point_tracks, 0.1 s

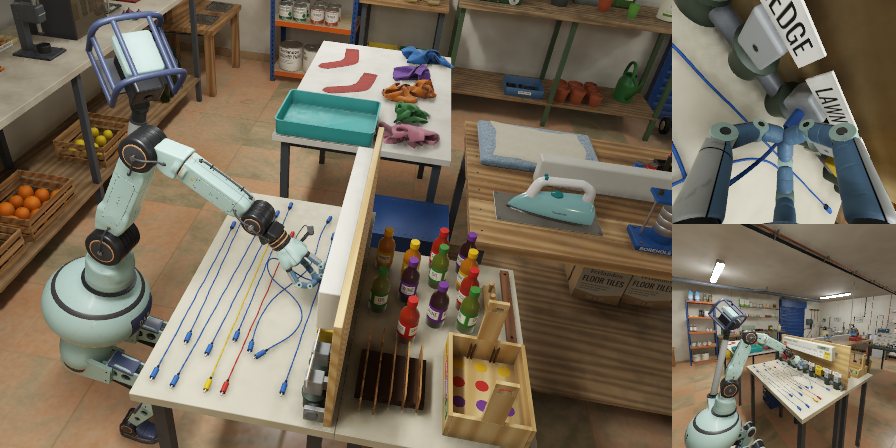R -51 161 1587, 63 71 32, 16 29 -94, 0, tips 0 -8 133, 6 4 130, -7 6 134. Base. Camera 1165, 8 -80 -60
0: (289.1, 250.7, 1.548)
1: (316.4, 278.9, 1.596)
2: (317.3, 281.6, 1.578)
3: (0.000, -0.008, 0.133)
4: (0.006, 0.004, 0.130)
5: (-0.007, 0.006, 0.134)
base: (0.000, 0.000, 0.000)

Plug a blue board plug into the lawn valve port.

0: (293.7, 251.7, 1.547)
1: (320.8, 279.0, 1.600)
2: (322.2, 283.2, 1.572)
3: (0.000, 0.009, 0.120)
4: (-0.012, -0.007, 0.114)
5: (0.015, -0.009, 0.111)
